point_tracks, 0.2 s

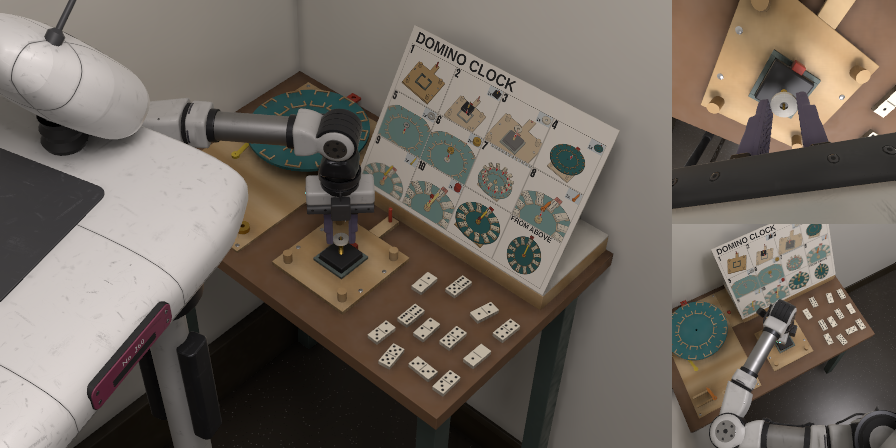R 8 19 1911, 2 71 71, 100 -3 1, 27. Base. Camera 1422, -2 -71 -70
0: (338.9, 182.6, 1.827)
1: (326.1, 234.6, 1.911)
2: (353.6, 233.8, 1.912)
base: (0.000, 0.000, 0.000)

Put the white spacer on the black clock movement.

0: (339.0, 185.3, 1.831)
1: (334.1, 236.8, 1.916)
2: (345.8, 236.5, 1.916)
